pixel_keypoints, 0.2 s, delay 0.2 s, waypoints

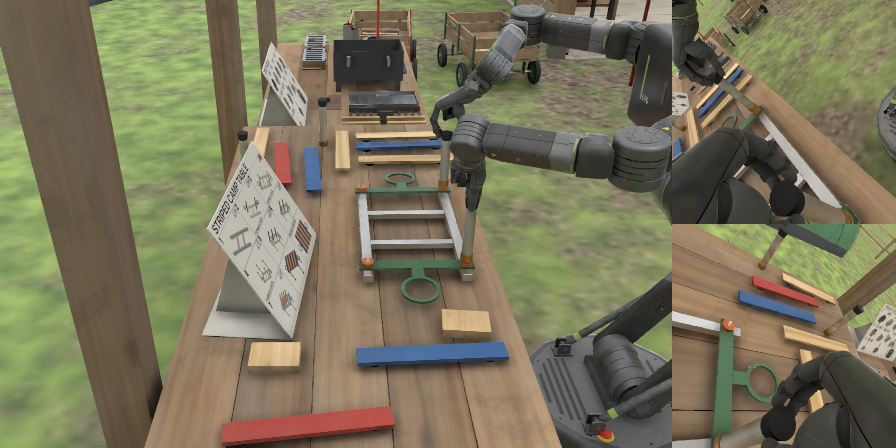R 302 -245 1822, 2 86 51, -87 -24 44, 27, tips 16 26 124, 24 68 125, 6 67 125, -10 43 56, -22 42 51. L 303 -50 1494, 1 87 50, -22 49 -84, 26, tips 15 -26 124, 24 -68 125, 5 -68 126, -10 -42 56, -22 -42 51. Base. Camera 1717, -1 -86 -51

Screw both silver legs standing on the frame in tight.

R614301499620362508601366491t500497499i500501500m500503500r500500500l500500500 L639391499642473500627458500t500503500i500498500m500498499r500500500l500500500 B499500500
